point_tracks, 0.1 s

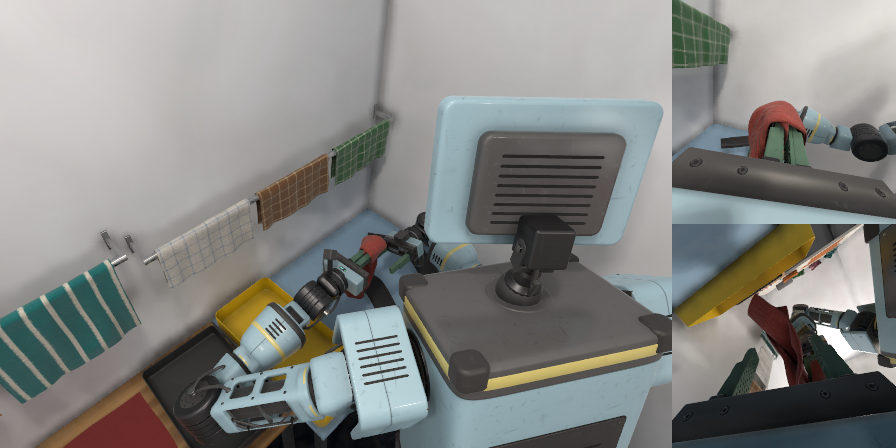R 133 114 1198, -71 51 -49, 67 27 -69, 72. L 87 72 1076, 67 -50 55, 74 47 -48, 4. Base. Camera 1099, 2 -72 -70
0: (407.4, 240.6, 1.257)
1: (369.7, 257.6, 1.229)
2: (393.6, 268.3, 1.166)
10: (337.9, 277.6, 1.009)
11: (372.5, 253.1, 1.070)
12: (365.2, 248.5, 1.081)
base: (0.000, 0.000, 0.000)

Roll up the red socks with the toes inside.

0: (407.1, 241.6, 1.262)
1: (369.3, 256.4, 1.228)
2: (393.8, 271.0, 1.175)
10: (337.9, 277.0, 1.008)
11: (372.6, 252.3, 1.068)
12: (365.3, 247.8, 1.079)
